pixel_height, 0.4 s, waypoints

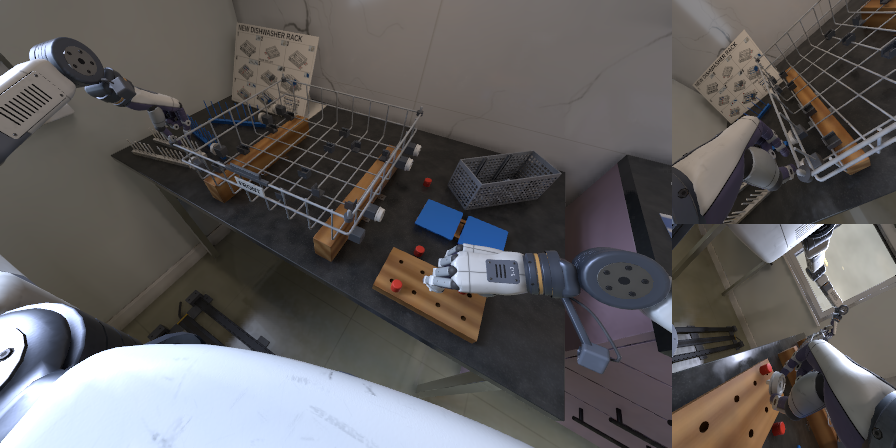R 197 419 188, -28 89 37, -95 -30 0, 17, tips 15 24 124, 16 68 125, 6 45 63, -10 42 56, -22 42 51. L -411 344 561, 0 100 0, -49 0 -87, 5, tips 15 -32 125, 15 -61 126, 6 -44 74, -10 -40 66, -22 -39 60. Base. Camera 511, 0 79 62, 100 0 0

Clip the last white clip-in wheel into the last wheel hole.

R431275092479524512485t501515497i502486496m500500500r500500500l500500500 L181137167t500500500i501501500m500500499r500500500l500500500 B500500500
